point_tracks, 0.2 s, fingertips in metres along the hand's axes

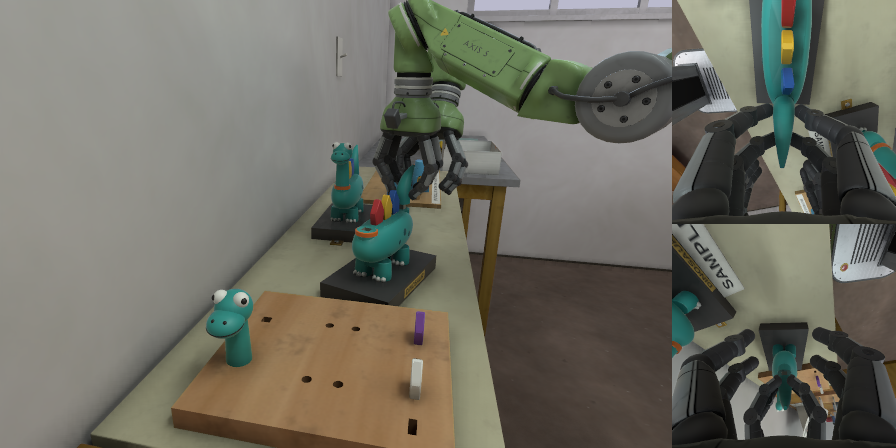R 169 -79 805, -21 98 -1, 85 18 -50, 64, tips 18 -40 146, 18 40 147, -18 40 147, -18 -40 146. L 121 -64 732, 0 94 35, -85 -18 49, 22, tips 18 18 147, 18 -19 147, -18 -12 145, -18 11 145. Base. Camera 299, 1 -95 -33
0: (437.9, 118.9, 0.806)
1: (403.9, 178.3, 0.826)
2: (446.3, 184.1, 0.784)
3 thumb: (0.018, -0.040, 0.146)
4 index: (0.018, 0.040, 0.147)
5 middle: (-0.018, 0.040, 0.147)
6 ring: (-0.018, -0.040, 0.146)
10: (410.3, 113.9, 0.690)
11: (394.5, 184.1, 0.742)
12: (417.3, 187.5, 0.722)
13 thumb: (0.018, 0.018, 0.147)
14 index: (0.018, -0.019, 0.147)
15 middle: (-0.018, -0.012, 0.145)
16 ring: (-0.018, 0.011, 0.145)
base: (0.000, 0.000, 0.000)

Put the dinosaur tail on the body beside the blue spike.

0: (437.9, 118.9, 0.806)
1: (404.0, 178.2, 0.826)
2: (446.2, 184.0, 0.784)
6 ring: (-0.018, -0.040, 0.147)
10: (410.2, 113.7, 0.690)
11: (393.6, 183.7, 0.743)
12: (418.0, 187.4, 0.721)
13 thumb: (0.018, 0.020, 0.148)
14 index: (0.018, -0.021, 0.147)
15 middle: (-0.018, -0.013, 0.145)
16 ring: (-0.018, 0.012, 0.145)
